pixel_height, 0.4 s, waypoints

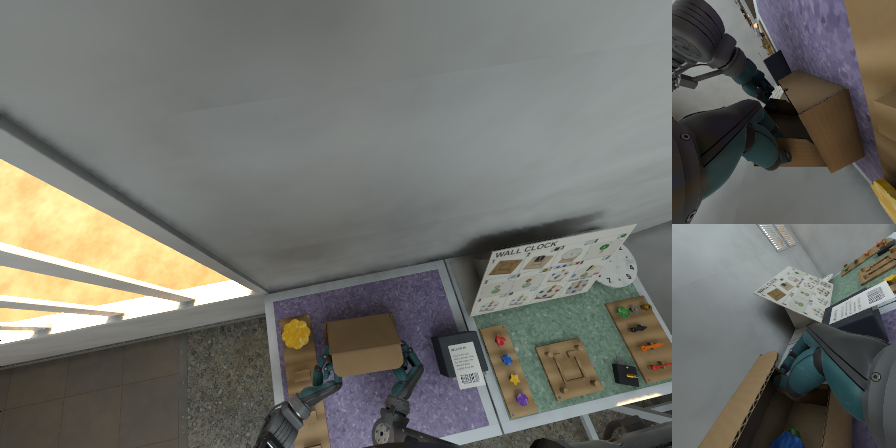R 176 874 -21, -30 23 93, 95 0 31, 0, tips 17 36 123, 17 49 124, 7 45 63, -10 43 55. L -14 879 -44, 12 12 99, -99 -1 12, 0, tips 13 -39 124, 17 -51 125, 6 -45 63, -10 -43 56. Base. Head -11 69. Camera 989, 0 93 36, 100 0 0

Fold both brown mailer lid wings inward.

R396342113499498501500t499521491i504478488m500500500r500499501 L332351109500503500501t504484494i502513494m500500500r500500500 B500500500
